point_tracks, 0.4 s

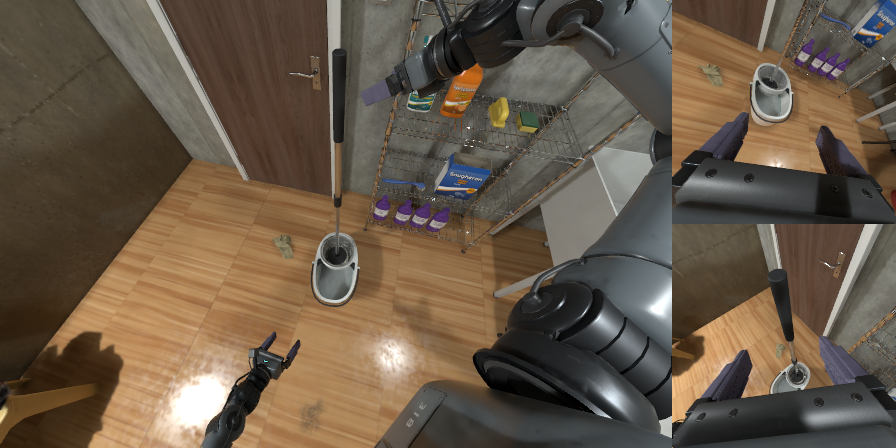R 101 -288 467, -55 -14 82, 68 -64 35, 94. L -187 431 827, 37 -35 86, 93 11 -35, 94. Base. Camera 1606, 0 -49 -87
0: (436.5, 58.1, 0.368)
1: (365.9, 97.1, 0.447)
2: (399.2, 74.0, 0.487)
10: (263.4, 369.4, 0.724)
11: (297.7, 344.4, 0.807)
12: (271.5, 335.3, 0.847)
base: (0.000, 0.000, 0.000)

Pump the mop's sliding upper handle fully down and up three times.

done
